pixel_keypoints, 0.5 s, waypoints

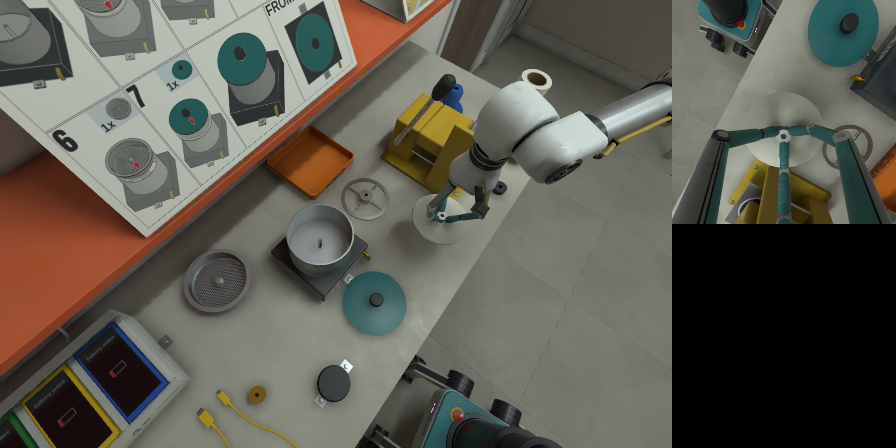R 237 -20 711, -5 45 89, -79 -56 23, 16, tips 0 -14 199, 12 7 199, -12 7 200. Camera 725, 5 -45 -89

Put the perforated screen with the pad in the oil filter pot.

R585426384572482404564474400t500512496i483490493m517489493
